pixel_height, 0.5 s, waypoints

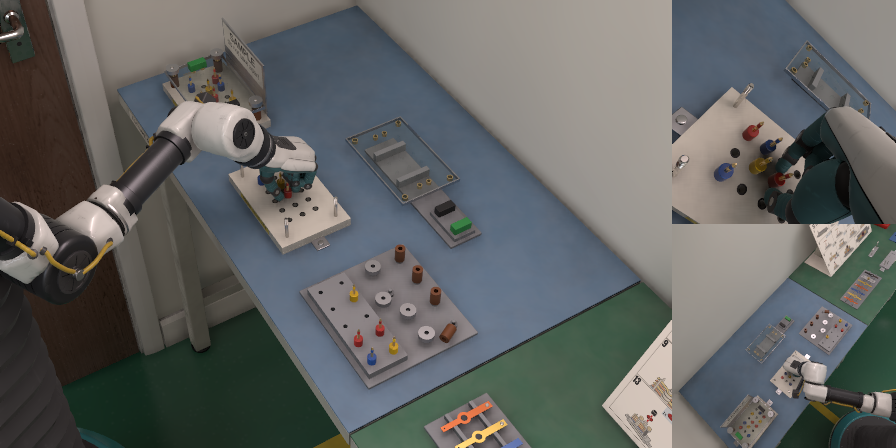R -84 1114 1098, 0 100 0, 82 0 58, 8, tips 15 30 124, 15 62 125, 7 45 63, -10 43 56, -22 42 51. Base. Camera 1145, 0 74 68, 100 1 0

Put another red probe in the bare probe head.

R287179054500500500501t500500500i500502500m500499501r500499501l501499501 B500500500
